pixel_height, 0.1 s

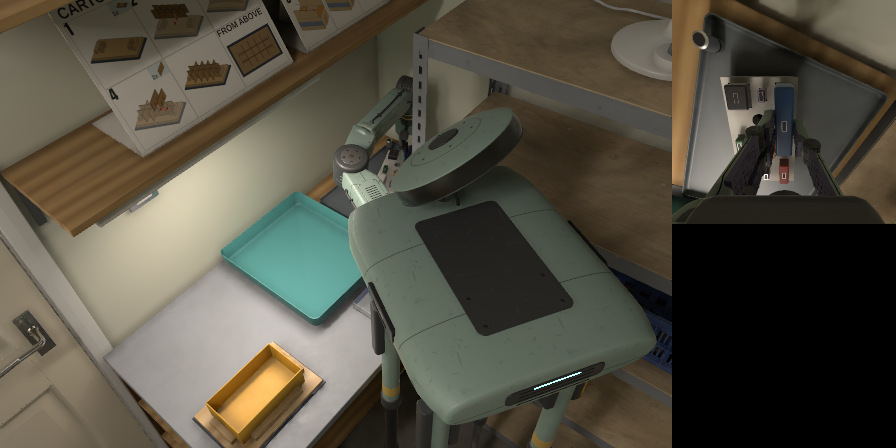R 140 1211 1489, 0 100 0, 94 0 -34, 22. Base. Camera 1300, -6 71 70, 100 9 0

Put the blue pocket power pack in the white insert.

R409154081500500500495 B500500500
